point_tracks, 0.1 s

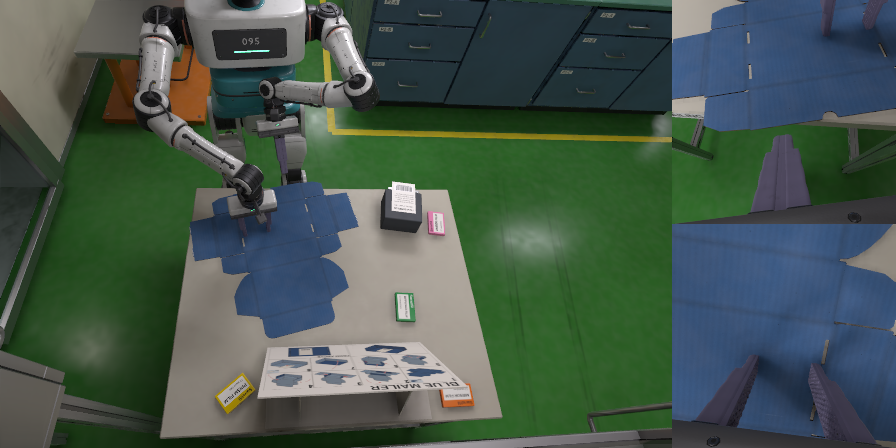R -245 16 1200, -10 50 86, -96 20 -22, 60. L -174 -184 1304, 9 90 43, -96 20 -21, 0. Base. Camera 1885, 9 -50 -86
0: (252.1, 207.5, 1.096)
1: (268.5, 225.7, 1.209)
2: (242.4, 230.9, 1.191)
10: (277.5, 132.5, 1.252)
11: (280.0, 168.7, 1.302)
12: (285.9, 167.7, 1.306)
base: (0.000, 0.000, 0.000)

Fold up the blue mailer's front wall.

0: (252.2, 209.4, 1.105)
1: (268.4, 227.4, 1.217)
2: (242.5, 232.6, 1.200)
10: (277.6, 134.1, 1.271)
11: (280.3, 170.5, 1.312)
12: (286.3, 169.4, 1.317)
